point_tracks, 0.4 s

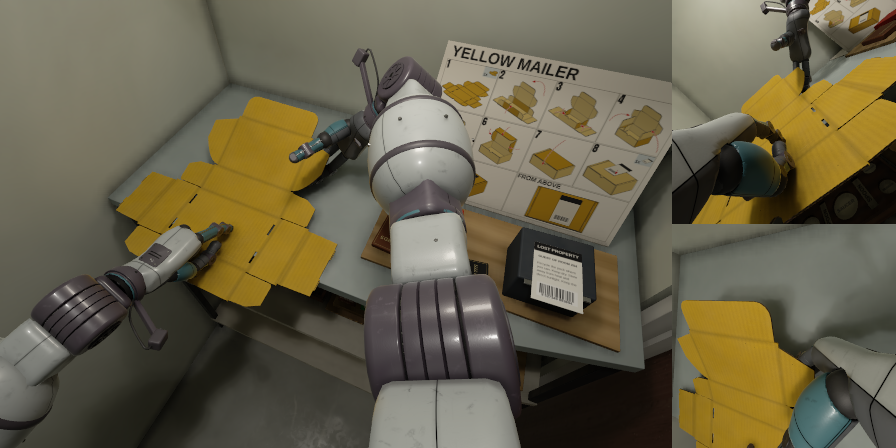R -65 -120 719, -85 52 3, 8 9 99, 119, tips 21 -14 152, 30 131 153, 6 130 155. L -273 73 714, 5 21 98, -40 90 -17, 0, tips 45 -95 118, 40 -138 149, 7 -50 80. Base. Camera 1463, -1 -59 -81
0: (353.2, 134.0, 0.716)
1: (296.9, 155.3, 0.650)
2: (308.6, 172.6, 0.788)
3: (0.021, -0.014, 0.152)
4: (0.030, 0.131, 0.153)
5: (0.006, 0.130, 0.155)
10: (171.7, 251.3, 0.597)
11: (199.0, 263.4, 0.712)
12: (203.6, 254.4, 0.716)
13: (0.045, -0.095, 0.118)
14: (0.040, -0.138, 0.149)
15: (0.007, -0.050, 0.080)
base: (0.000, 0.000, 0.000)

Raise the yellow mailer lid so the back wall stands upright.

0: (346.6, 128.2, 0.656)
1: (285.2, 162.3, 0.609)
2: (302.3, 164.8, 0.745)
4: (0.030, 0.129, 0.154)
10: (174.1, 252.1, 0.603)
11: (199.3, 265.7, 0.718)
12: (204.0, 256.8, 0.722)
14: (0.039, -0.124, 0.154)
